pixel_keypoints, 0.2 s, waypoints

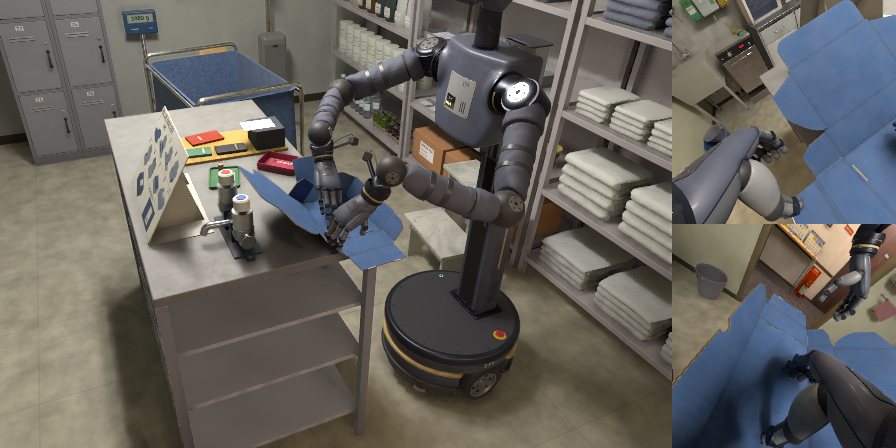R -11 -53 1689, -2 84 55, 26 53 -81, 83, tips 15 -2 125, 21 96 125, 4 96 125, -13 96 122, -28 96 106. L 32 29 1429, 3 69 73, 94 -27 21, 62, tips 15 -8 124, 21 -85 126, 4 -85 125, -13 -86 122, -28 -88 109. Base. Camera 1748, 2 -84 -55

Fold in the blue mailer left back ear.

R496425504491465504500491504t500500500i500500500r500500500l500501500 L505470500520511504489528499t500500500i500501500m500500500r500500500l500500500 B500500500
